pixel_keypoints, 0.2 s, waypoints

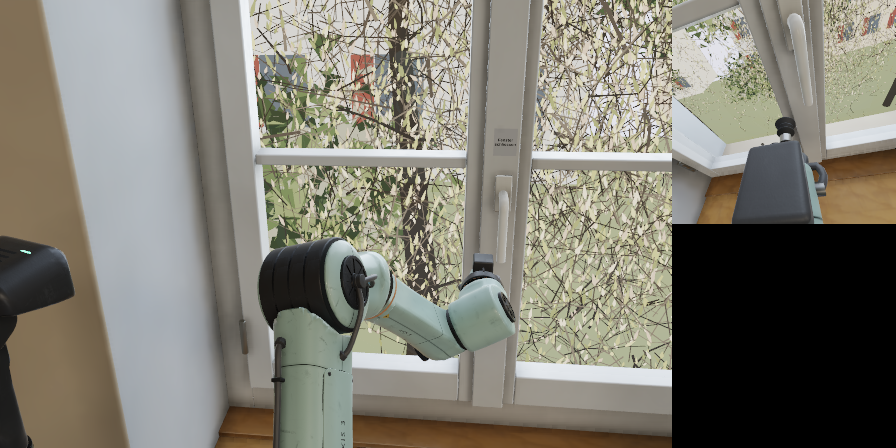R 249 66 1270, 16 -36 92, 99 5 -15, 40. Camera 1858, -4 -91 -42

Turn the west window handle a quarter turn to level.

R646605510627553507661555508
